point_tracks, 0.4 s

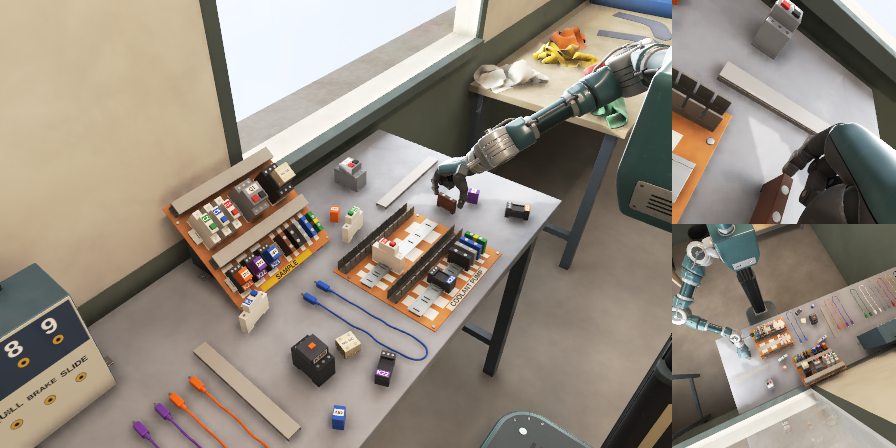R 293 -70 1365, 3 75 66, -67 -47 57, 42, tips 15 8 124, 15 85 125, 7 44 75, -10 40 66, -21 39 59. Base. Camera 883, -3 -76 -65
0: (452.4, 157.7, 1.286)
1: (456.6, 201.5, 1.347)
2: (437.8, 191.0, 1.383)
3: (0.015, 0.008, 0.124)
4: (0.015, 0.085, 0.125)
5: (0.007, 0.044, 0.075)
6: (-0.010, 0.040, 0.066)
7: (-0.021, 0.039, 0.059)
base: (0.000, 0.000, 0.000)

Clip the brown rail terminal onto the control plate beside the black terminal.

0: (452.1, 158.0, 1.287)
1: (454.8, 200.8, 1.350)
2: (439.1, 192.1, 1.380)
3: (0.015, 0.015, 0.124)
4: (0.015, 0.079, 0.125)
6: (-0.010, 0.041, 0.066)
